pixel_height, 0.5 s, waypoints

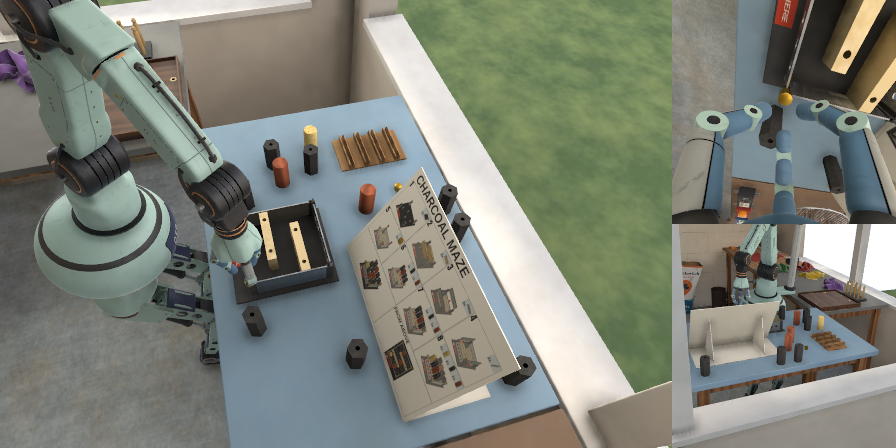R -180 799 407, 0 100 -6, 100 0 -1, 30, tips 0 -23 146, 19 12 146, -20 11 147. Base. Camera 932, 1 84 55, 100 -1 0

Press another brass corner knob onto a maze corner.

R244268133t500500500i500500500m500499500 B512469500
